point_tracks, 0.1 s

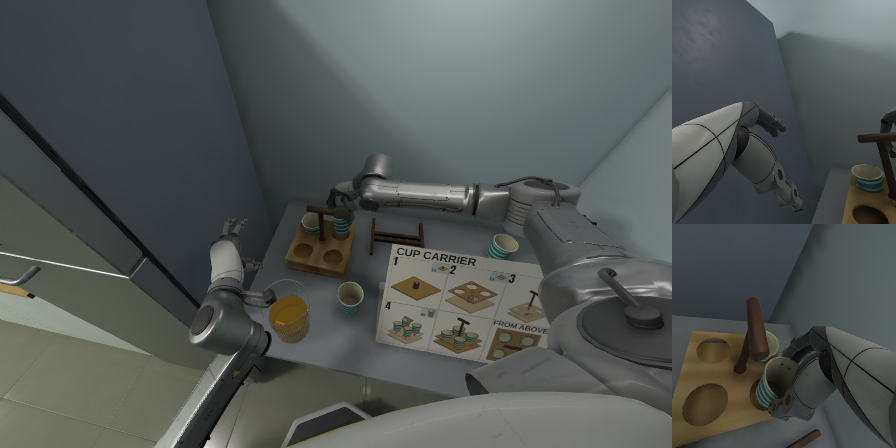R 17 -28 847, -4 75 66, -66 -51 55, 56, tips 13 14 134, 26 85 135, 7 87 135, -11 44 69. L -211 51 641, 10 -12 99, 41 91 6, 99, tips 9 7 134, 26 -108 135, 7 -109 135, -11 -44 71. Base. Head -17 49. Camera 768, 0 -66 -75
0: (342.3, 183.2, 0.768)
1: (348.2, 220.2, 0.826)
2: (332.7, 208.8, 0.868)
3: (0.013, 0.014, 0.134)
4: (0.026, 0.085, 0.135)
5: (0.007, 0.087, 0.135)
6: (-0.011, 0.044, 0.069)
10: (224.7, 254.8, 0.522)
11: (260.4, 264.8, 0.644)
12: (239.7, 221.6, 0.637)
13: (0.009, 0.007, 0.134)
14: (0.026, -0.108, 0.135)
15: (0.007, -0.109, 0.135)
16: (-0.011, -0.044, 0.071)
base: (0.000, 0.000, 0.000)
head: (-0.299, 0.850)

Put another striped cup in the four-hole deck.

0: (341.7, 185.2, 0.774)
1: (347.3, 221.6, 0.833)
2: (332.6, 210.6, 0.873)
3: (0.012, 0.017, 0.134)
4: (0.026, 0.084, 0.135)
5: (0.007, 0.086, 0.135)
10: (224.6, 254.9, 0.522)
11: (260.3, 264.9, 0.644)
12: (239.5, 221.6, 0.637)
15: (0.006, -0.110, 0.135)
